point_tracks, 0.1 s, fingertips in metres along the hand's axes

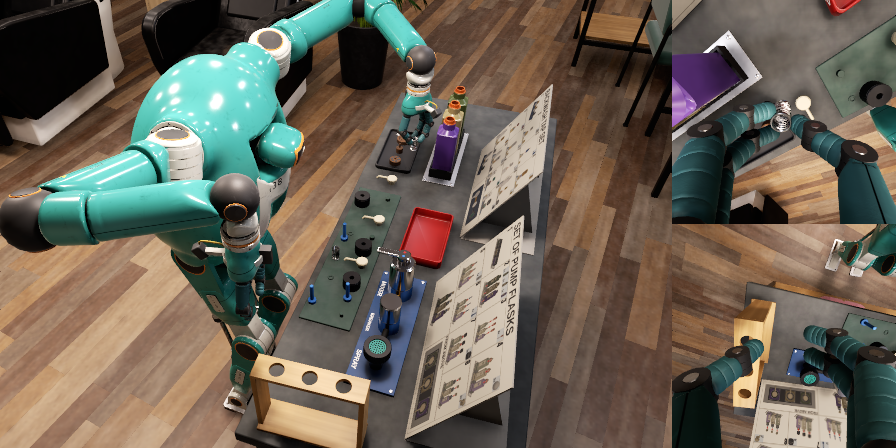R -149 133 988, -1 73 68, 5 -68 73, 36, tips 0 -27 145, 12 26 147, -12 26 147. L 214 -237 1567, 1 72 69, -82 40 -40, 10, tips 0 14 145, 12 -15 146, -12 -11 146. Base. Camera 1866, 0 -73 -69
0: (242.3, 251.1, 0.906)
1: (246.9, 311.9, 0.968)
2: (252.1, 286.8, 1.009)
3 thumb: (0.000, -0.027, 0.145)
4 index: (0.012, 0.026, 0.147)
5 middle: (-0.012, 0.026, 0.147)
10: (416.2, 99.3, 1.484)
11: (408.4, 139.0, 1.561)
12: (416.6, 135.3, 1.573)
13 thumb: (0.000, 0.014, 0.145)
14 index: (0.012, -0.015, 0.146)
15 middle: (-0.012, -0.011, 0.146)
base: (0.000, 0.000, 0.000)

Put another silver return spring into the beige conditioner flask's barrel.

0: (242.3, 251.3, 0.906)
1: (246.9, 312.0, 0.968)
2: (252.1, 287.0, 1.008)
4 index: (0.012, 0.026, 0.146)
10: (427.6, 83.2, 1.490)
11: (420.6, 122.8, 1.569)
12: (426.1, 120.4, 1.577)
13 thumb: (0.000, 0.009, 0.144)
14 index: (0.012, -0.011, 0.145)
15 middle: (-0.012, -0.009, 0.145)
